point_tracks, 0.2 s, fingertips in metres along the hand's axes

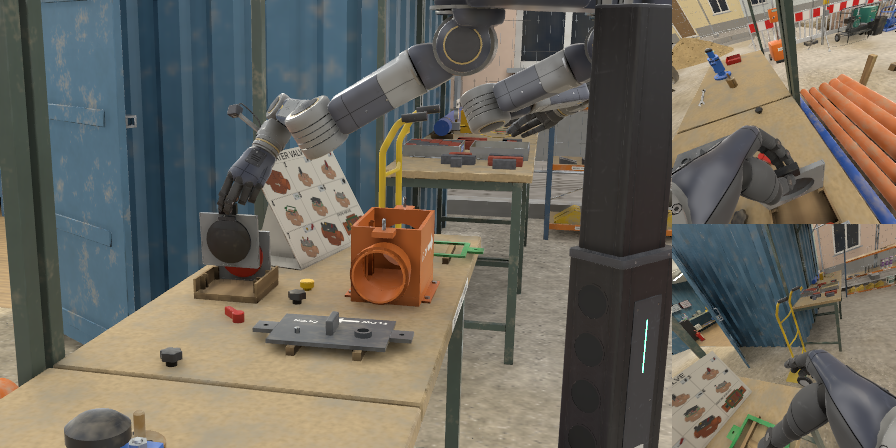R 439 -243 2107, -81 53 25, 16 -22 96, 96, tips 15 -12 123, 21 106 124, 4 106 125, -13 107 122, -28 104 102. L -229 -38 1768, -39 85 36, 24 -28 93, 7, tips 15 -35 124, 24 -57 125, 6 -58 125, -10 -41 58, -22 -41 53. Base. Camera 544, 0 -98 -21
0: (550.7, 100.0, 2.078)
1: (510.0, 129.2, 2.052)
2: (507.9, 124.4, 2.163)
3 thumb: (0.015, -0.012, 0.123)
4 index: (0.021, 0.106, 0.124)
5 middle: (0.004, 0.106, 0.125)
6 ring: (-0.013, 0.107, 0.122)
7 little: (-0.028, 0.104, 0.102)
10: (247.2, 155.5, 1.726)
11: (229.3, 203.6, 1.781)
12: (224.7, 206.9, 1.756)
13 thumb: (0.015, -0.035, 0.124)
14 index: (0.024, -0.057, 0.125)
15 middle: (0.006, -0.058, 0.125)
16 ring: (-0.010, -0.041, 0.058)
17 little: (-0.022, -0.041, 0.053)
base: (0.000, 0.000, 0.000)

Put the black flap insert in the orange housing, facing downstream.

0: (550.7, 100.0, 2.078)
1: (510.0, 129.2, 2.052)
2: (507.9, 124.4, 2.164)
10: (247.2, 153.8, 1.725)
11: (228.8, 202.4, 1.777)
12: (225.4, 204.8, 1.758)
13 thumb: (0.017, -0.053, 0.117)
14 index: (0.022, -0.048, 0.121)
15 middle: (0.005, -0.049, 0.121)
16 ring: (-0.010, -0.042, 0.056)
17 little: (-0.022, -0.041, 0.051)
